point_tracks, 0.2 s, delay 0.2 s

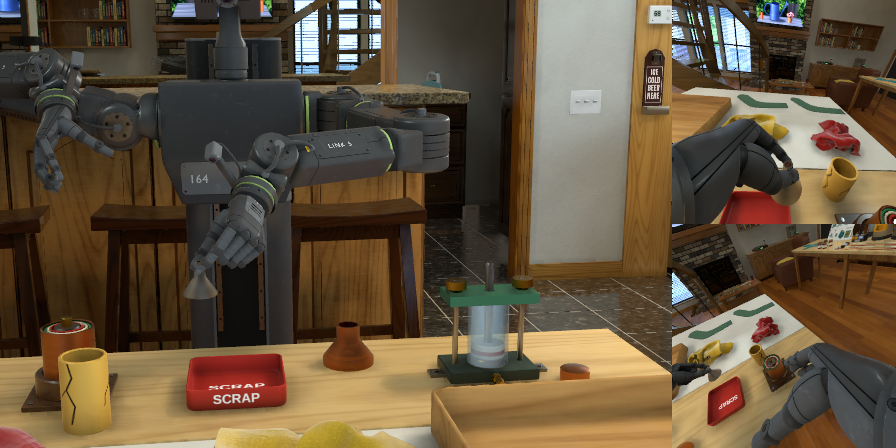R -384 -90 1311, 73 66 -17, -57 45 -69, 81, tips 13 -10 103, 18 89 104, 3 90 105, -11 90 102, -24 88 86. L -176 53 1125, -64 75 -16, -41 -16 90, 1, tips 14 -29 104, 13 -49 105, 6 -38 52, -8 -36 47, -18 -35 42. Base. Camera 447, -1 -98 -19
0: (28.4, 112.8, 1.331)
1: (106.4, 150.5, 1.346)
2: (55.3, 177.3, 1.276)
3: (0.013, -0.010, 0.103)
4: (0.018, 0.089, 0.104)
5: (0.003, 0.090, 0.105)
6: (-0.011, 0.090, 0.102)
7: (-0.024, 0.088, 0.086)
10: (260.3, 195.1, 1.144)
11: (197.3, 262.1, 1.134)
12: (201.7, 265.4, 1.115)
13: (0.014, -0.029, 0.104)
14: (0.013, -0.049, 0.105)
15: (0.006, -0.038, 0.052)
16: (-0.008, -0.036, 0.047)
17: (-0.018, -0.035, 0.042)
base: (0.000, 0.000, 0.000)

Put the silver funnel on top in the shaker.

0: (28.2, 113.1, 1.331)
1: (106.3, 150.6, 1.346)
2: (55.3, 177.5, 1.276)
10: (162.4, 198.7, 1.151)
11: (99.3, 262.9, 1.154)
12: (99.3, 266.2, 1.135)
13: (0.014, -0.041, 0.100)
14: (0.016, -0.037, 0.101)
15: (0.006, -0.038, 0.053)
16: (-0.008, -0.035, 0.047)
